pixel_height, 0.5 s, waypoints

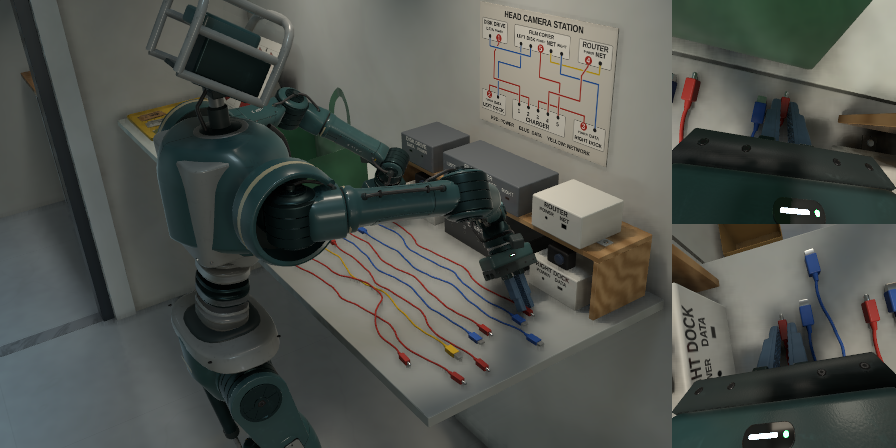R 322 914 1311, 28 82 -50, -87 -1 -50, 11. L 25 915 1830, -30 82 50, 87 1 50, 11. Base. Camera 933, -4 46 88, 100 9 0

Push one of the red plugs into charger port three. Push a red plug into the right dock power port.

R520299030500496500489 L370198051500501499489 B500500500
